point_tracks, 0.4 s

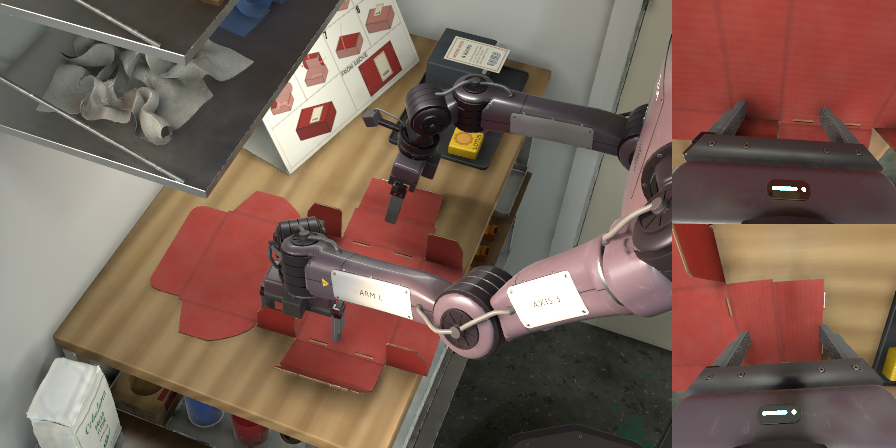R 115 -50 1720, -16 65 74, 33 -67 66, 100. L -53 162 1579, 0 66 75, 94 25 -22, 105. Base. Camera 2135, 0 -66 -76
0: (414.8, 147.1, 1.631)
1: (389.8, 217.6, 1.681)
2: (409.1, 173.4, 1.760)
10: (300.6, 277.5, 1.489)
11: (338.8, 333.4, 1.566)
12: (266.8, 312.3, 1.593)
base: (0.000, 0.000, 0.000)

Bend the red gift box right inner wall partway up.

0: (412.8, 145.4, 1.660)
1: (392.1, 216.2, 1.708)
2: (411.2, 172.8, 1.788)
10: (303.8, 283.6, 1.498)
11: (341.6, 338.8, 1.575)
12: (270.0, 317.8, 1.602)
